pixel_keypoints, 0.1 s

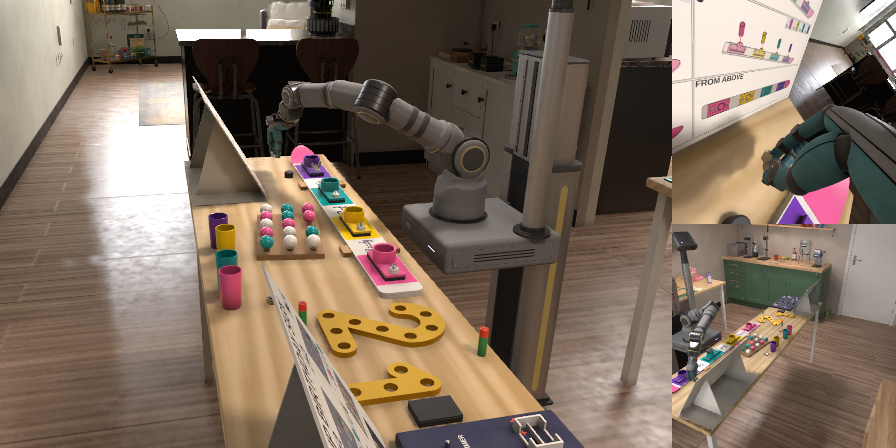R -177 -209 1966, -2 92 38, -50 -34 80, 9, tips 12 27 105, 17 50 106, 4 48 105. Base. Camera 589, 2 -93 -36

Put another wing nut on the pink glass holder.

R444317468447380471442378466t502514496i499490497m500496498
